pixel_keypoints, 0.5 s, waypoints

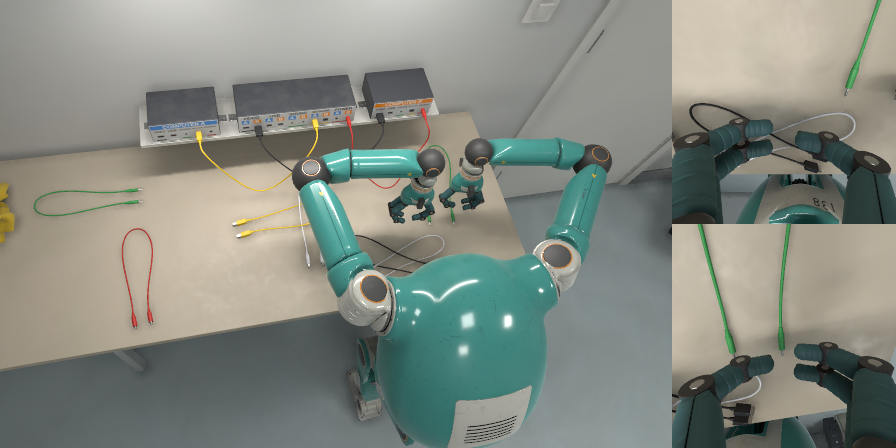R 364 -53 1516, -4 58 82, 100 -4 8, 19, tips 0 -19 130, 12 18 130, -12 17 130. L 204 -13 1448, -13 59 80, 99 1 16, 21, tips 0 19 130, 12 -19 131, -12 -18 131. Base. Camera 1347, 10 -45 -89

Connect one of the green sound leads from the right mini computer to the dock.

R623450535607487533621485533t500500500i500499500m500500500 L581452500575492500564491500t500500500i500500500m500499500
